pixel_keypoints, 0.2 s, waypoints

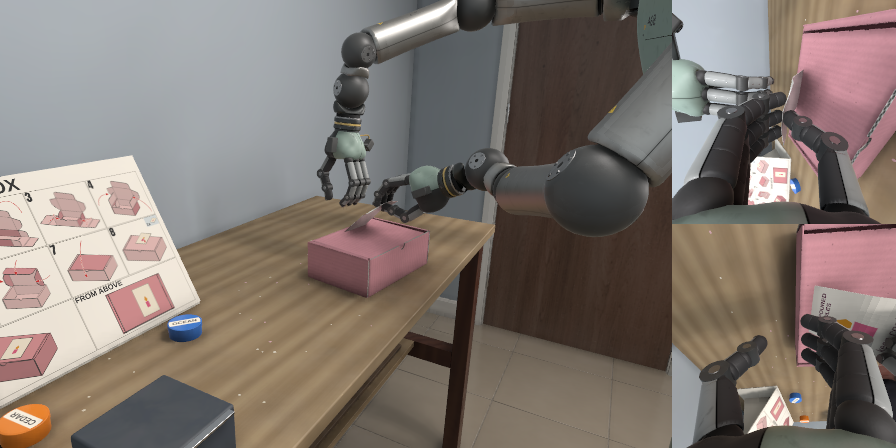R 8 -64 1096, -11 96 25, 79 23 -57, 39, tips 0 -29 145, 23 27 147, 0 28 146, -23 28 147. L 108 -44 1024, -70 23 68, 33 94 2, 0, tips 0 7 144, 23 -7 146, 0 -7 147, -23 -7 146. Base. Camera 423, 2 -95 -30

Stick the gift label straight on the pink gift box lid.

R512388491499464501522471495t500500500i500500500m500500500r500500500 L598451499555488499551475500t500498500i500501500m500504498r500500500 B500500500
